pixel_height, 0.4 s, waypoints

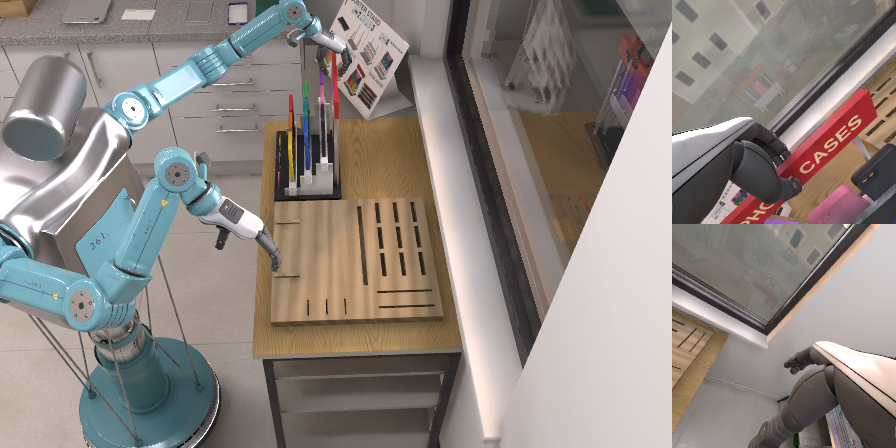R -170 940 768, 0 100 0, 94 0 -35, 96, tips 15 -12 123, 21 106 124, 4 106 125. L -12 1092 1567, 2 100 1, -100 2 -1, 26, tips 14 -26 124, 21 -67 126, 4 -67 126. Base. Camera 1466, 0 75 67, 100 0 0

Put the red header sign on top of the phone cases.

R247252525500500500500 L327051437500500500534t502517500i500483500m501483499 B501500500
